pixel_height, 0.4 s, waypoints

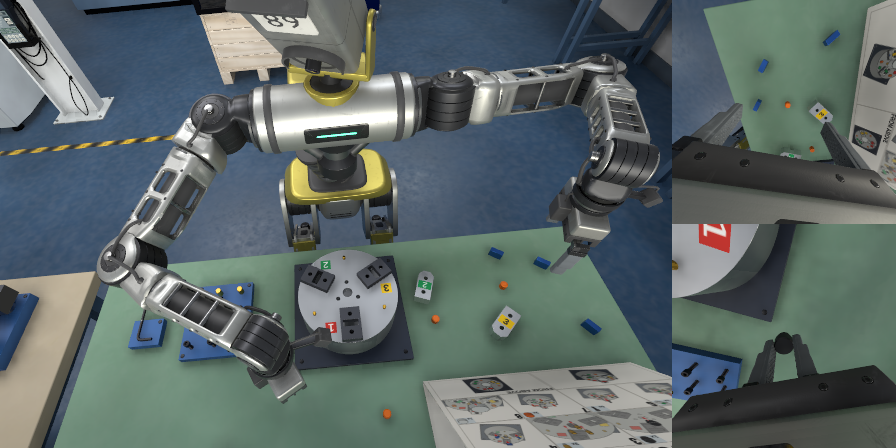R -132 682 143, 0 100 0, 56 0 -83, 25. L 392 575 356, 0 100 0, -28 0 -96, 110. Base. Camera 757, -5 81 58, 100 6 0

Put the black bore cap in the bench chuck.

R311324147500500500475 L555240182 B500500500
